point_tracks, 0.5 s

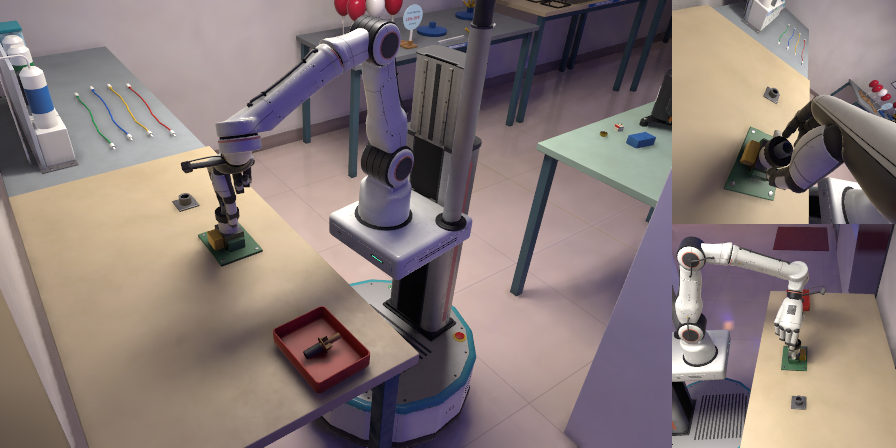R -269 -35 1374, 1 82 57, -40 -52 75, 44, tips 21 22 177, 21 112 179, 9 62 105, -14 57 94, -31 56 83. Base. Camera 866, 1 -82 -57
0: (220.1, 166.6, 1.305)
1: (229.7, 215.6, 1.350)
2: (223.1, 202.7, 1.398)
3: (0.021, 0.022, 0.177)
4: (0.021, 0.112, 0.179)
5: (0.009, 0.062, 0.105)
6: (-0.014, 0.057, 0.094)
7: (-0.031, 0.056, 0.083)
base: (0.000, 0.000, 0.000)

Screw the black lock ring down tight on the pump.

0: (220.9, 165.9, 1.306)
1: (238.5, 210.2, 1.369)
2: (214.6, 206.4, 1.382)
3: (0.021, 0.021, 0.177)
6: (-0.014, 0.057, 0.093)
7: (-0.030, 0.055, 0.084)
